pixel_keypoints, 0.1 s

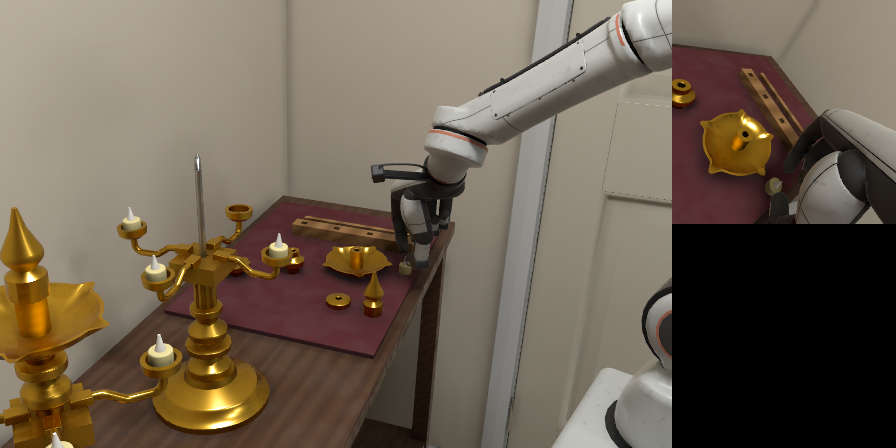R 124 59 1246, -2 91 41, -18 -41 90, 17, tips 24 39 155, 24 93 157, 9 62 105, -15 58 93, -30 56 85. Base. Camera 1345, 2 -91 -42

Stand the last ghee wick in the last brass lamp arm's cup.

R574470510572572512567559508t500500500i500500500m500500500r500500500l500500500 B500500500
